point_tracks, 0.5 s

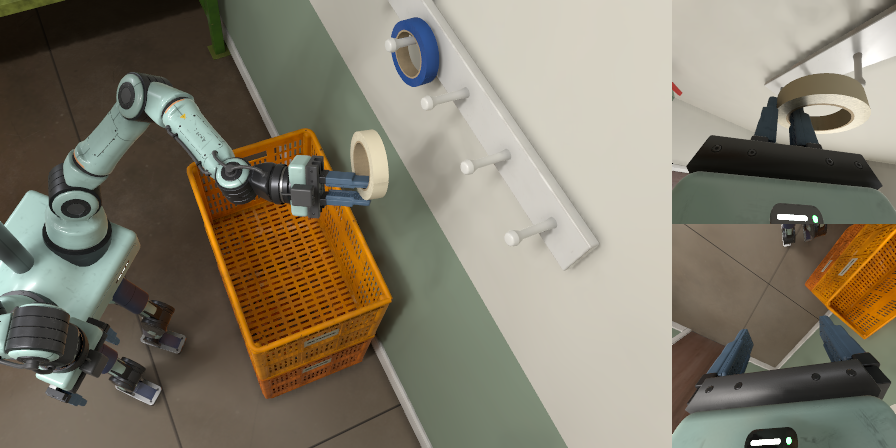R -395 235 947, -6 42 90, 35 -84 42, 94. L 47 -56 968, 98 8 -20, -2 -87 -49, 21. Camera 2237, 6 -43 -90
0: (66.2, 350.4, 0.838)
1: (73.6, 401.1, 0.923)
2: (110.1, 334.9, 0.971)
10: (293.7, 184.4, 0.992)
11: (363.2, 178.4, 0.958)
12: (363.2, 200.5, 0.978)

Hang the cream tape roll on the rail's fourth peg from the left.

0: (66.2, 350.4, 0.838)
1: (73.6, 401.0, 0.923)
2: (110.1, 334.9, 0.971)
10: (311.9, 148.9, 0.955)
11: (384.0, 143.8, 0.921)
12: (384.5, 155.9, 0.931)
